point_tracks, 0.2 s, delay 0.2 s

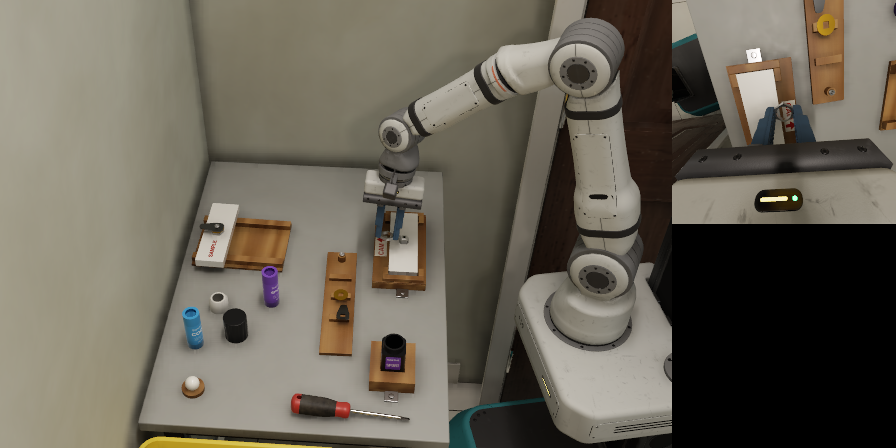R 101 15 1707, -9 83 55, -99 -14 4, 23. Camera 1262, 0 -73 -68
0: (394.5, 177.9, 1.640)
1: (397.5, 231.9, 1.706)
2: (375.7, 228.9, 1.708)

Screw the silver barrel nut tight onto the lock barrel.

0: (407.5, 183.1, 1.655)
1: (408.6, 229.9, 1.735)
2: (398.6, 229.0, 1.736)
